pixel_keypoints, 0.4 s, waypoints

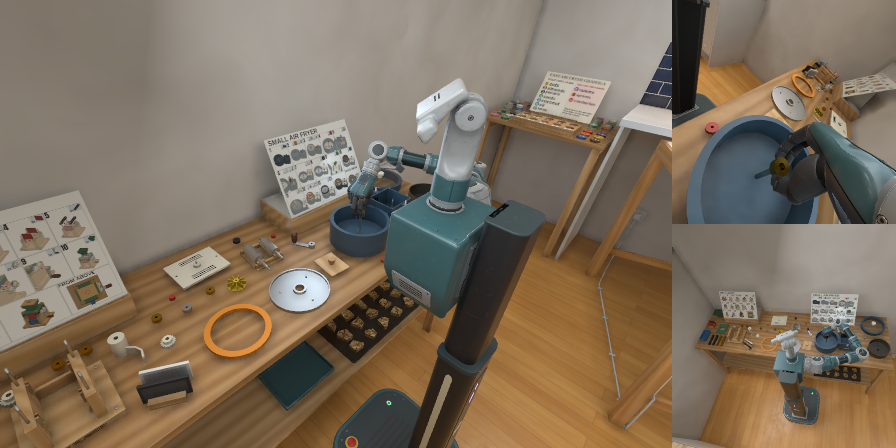R 93 -46 1300, -6 84 55, -57 42 -71, 20, tips 15 28 124, 24 63 126, 6 63 125, -10 43 56, -22 42 51. Base. Camera 815, 5 -83 -55

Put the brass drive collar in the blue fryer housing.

R527439503525481499521485507t501517495i499491497m499492497r500500500l500500500 B500500500
